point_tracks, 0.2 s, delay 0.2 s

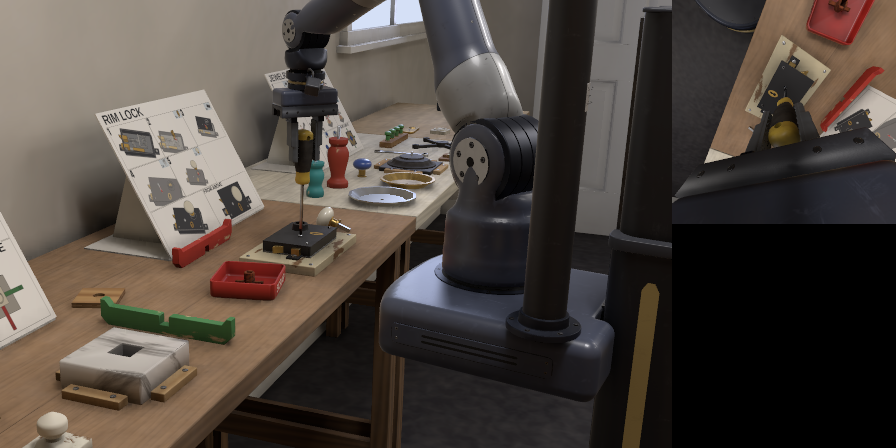R -58 -128 1569, -3 96 29, -89 11 -45, 33. Base. Camera 1266, 2 -96 -27
0: (304.3, 87.9, 1.533)
1: (316.2, 152.3, 1.581)
2: (290.1, 154.5, 1.557)
base: (0.000, 0.000, 0.000)

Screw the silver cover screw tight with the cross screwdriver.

0: (302.8, 89.8, 1.533)
1: (307.6, 155.4, 1.568)
2: (296.7, 155.3, 1.567)
